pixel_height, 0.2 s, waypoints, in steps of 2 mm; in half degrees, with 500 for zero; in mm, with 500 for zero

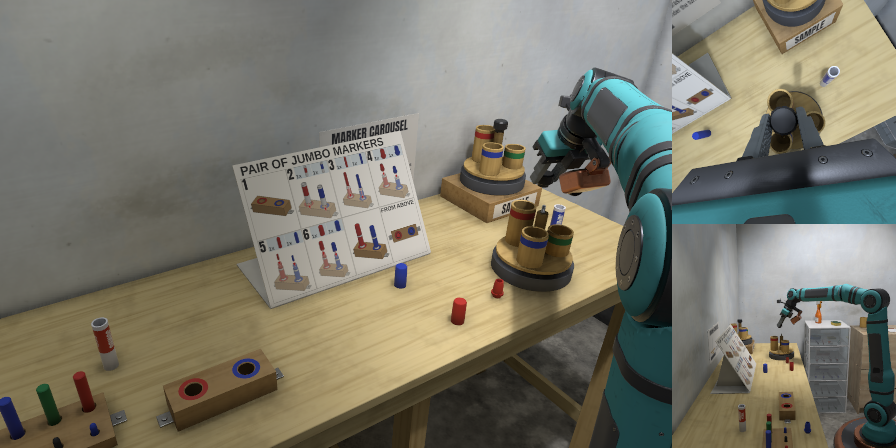R 441 453 1020, -11 88 46, 97 0 23, 34. Camera 1483, 0 49 87, 100 0 0

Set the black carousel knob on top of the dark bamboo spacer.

R546192498499500499490
